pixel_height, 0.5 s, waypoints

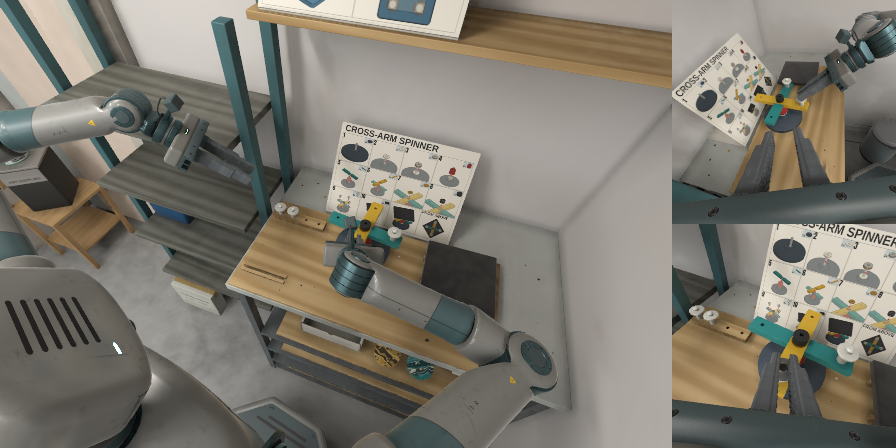R 58 690 515, 7 62 78, 100 0 -10, 12. L -201 523 583, 79 62 -1, -1 0 -100, 28. Camera 851, 1 77 64, 100 -2 0

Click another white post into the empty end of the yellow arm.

R353238166500500500516 L246172328500500500500
